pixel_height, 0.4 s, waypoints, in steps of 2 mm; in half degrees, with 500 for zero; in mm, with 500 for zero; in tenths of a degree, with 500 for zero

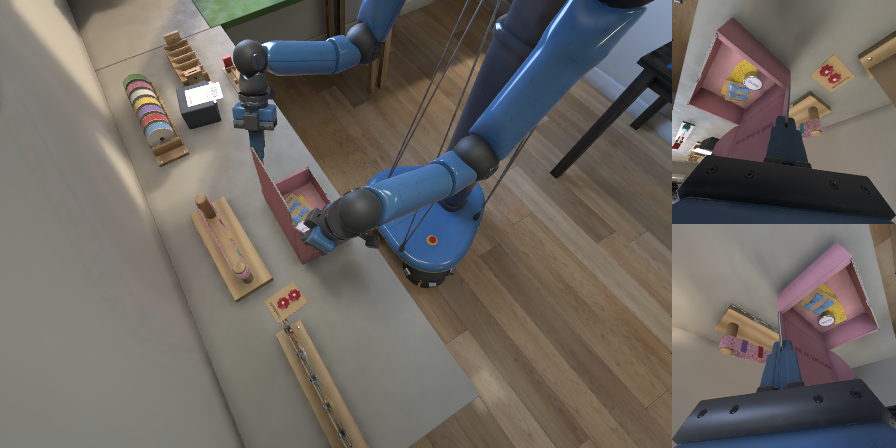R -215 708 553, -7 87 -49, 100 4 -6, 2. L -76 707 318, -47 87 17, -42 -4 -91, 2. Base. Camera 1672, -2 89 45, 100 2 0

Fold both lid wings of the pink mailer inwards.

R263154481496530503499 L312233481500470504498 B500500500
